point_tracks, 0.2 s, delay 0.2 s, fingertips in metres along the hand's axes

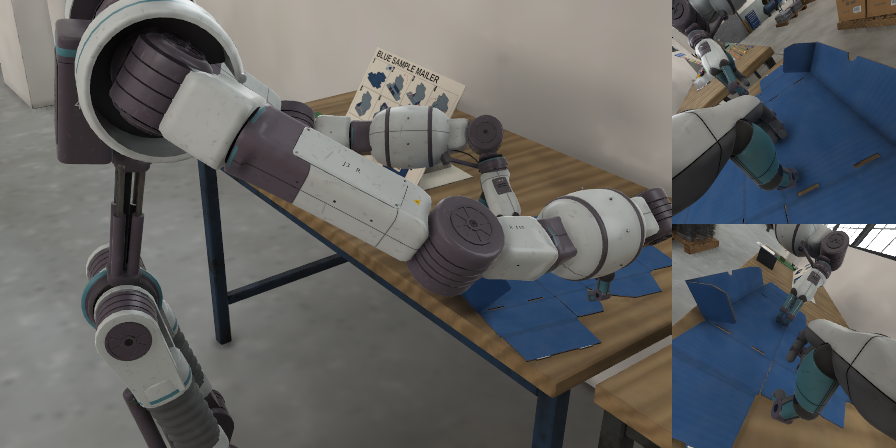R 487 123 1651, -1 85 53, -35 -49 80, 35, tips 23 20 141, 23 95 140, 8 54 92. L 357 52 1859, 2 88 47, -34 -43 84, 60, tips 21 -18 153, 30 -98 154, 6 -98 154. Base. Camera 1741, -2 -88 -47
0: (590.7, 234.1, 1.587)
1: (588.6, 292.9, 1.629)
2: (572.6, 277.6, 1.672)
3 thumb: (0.023, 0.020, 0.141)
4 index: (0.023, 0.095, 0.140)
5 middle: (0.008, 0.054, 0.092)
10: (498.5, 198.2, 1.803)
11: (486.1, 238.4, 1.892)
12: (503.9, 254.7, 1.825)
13 thumb: (0.021, -0.018, 0.153)
14 index: (0.030, -0.098, 0.154)
15 middle: (0.006, -0.098, 0.154)
base: (0.000, 0.000, 0.000)

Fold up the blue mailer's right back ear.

0: (597.3, 242.3, 1.596)
1: (595.2, 300.6, 1.638)
2: (579.1, 285.1, 1.681)
3 thumb: (0.023, 0.020, 0.139)
4 index: (0.023, 0.096, 0.140)
5 middle: (0.008, 0.054, 0.093)
10: (497.2, 206.0, 1.813)
11: (484.3, 245.2, 1.904)
12: (502.8, 262.5, 1.834)
13 thumb: (0.019, -0.017, 0.154)
14 index: (0.030, -0.104, 0.155)
